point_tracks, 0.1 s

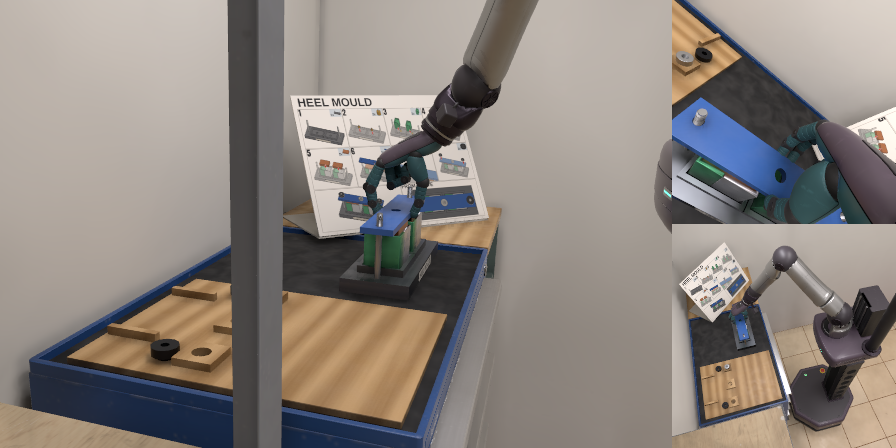R 103 -26 1100, -2 96 27, -95 -10 29, 46, tips 15 18 124, 24 79 125, 6 79 125, -10 43 56, -22 42 51. Base. Camera 357, 3 -97 -25
0: (399.6, 136.5, 1.068)
1: (415.4, 209.6, 1.090)
2: (377.1, 205.8, 1.110)
3: (0.015, 0.018, 0.124)
4: (0.024, 0.079, 0.125)
5: (0.006, 0.079, 0.125)
6: (-0.010, 0.043, 0.056)
7: (-0.022, 0.042, 0.051)
base: (0.000, 0.000, 0.000)

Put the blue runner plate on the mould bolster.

0: (400.0, 137.1, 1.068)
1: (411.7, 209.7, 1.092)
2: (381.8, 206.8, 1.107)
3: (0.017, 0.034, 0.121)
4: (0.023, 0.070, 0.124)
5: (0.006, 0.071, 0.123)
6: (-0.011, 0.044, 0.055)
7: (-0.021, 0.041, 0.052)
